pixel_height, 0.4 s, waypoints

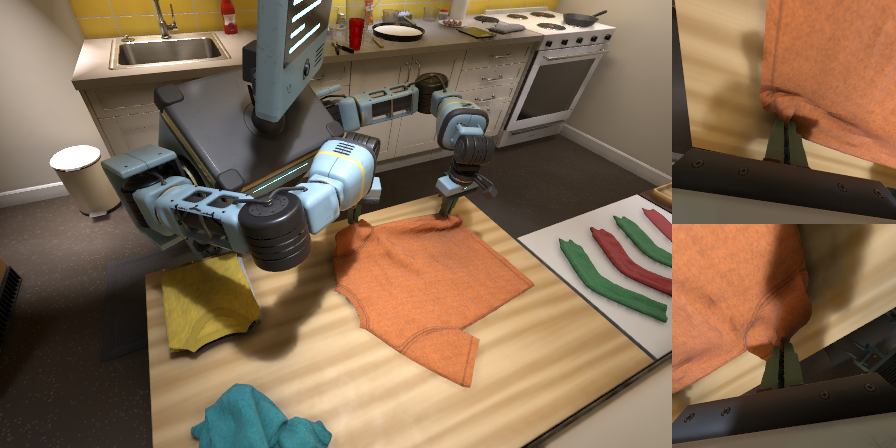R 67 580 649, -1 100 5, -100 0 -3, 4. L 334 604 718, -4 100 8, -89 0 -46, 3. Base. Camera 648, 3 68 73, 100 -4 0

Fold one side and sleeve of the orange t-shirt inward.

R356218083507489501497 L446211046506500503498 B499500500
